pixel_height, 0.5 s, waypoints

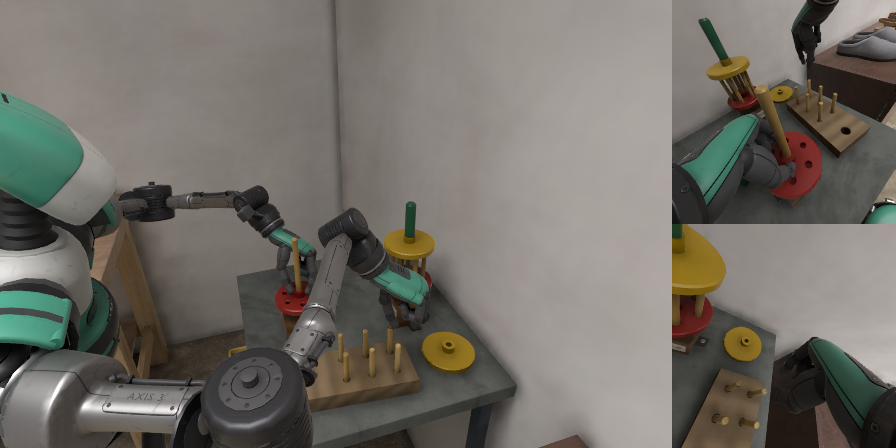R 103 528 586, 0 100 -6, 100 -1 -4, 10, tips 15 29 124, 15 64 126, 6 44 75, -10 40 66, -22 39 60. L -106 566 744, -2 90 -43, -100 2 8, 11, tips 15 -30 124, 15 -67 126, 6 -45 63, -10 -43 56, -22 -42 51. Base. Camera 687, -2 48 88, 100 4 0

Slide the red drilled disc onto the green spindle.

R399330137477500501499t500500500i500500500m500500500r499500500l500500500 L298279136500500500502t500501501i500502500m500501511r500503510l501503509 B500500500
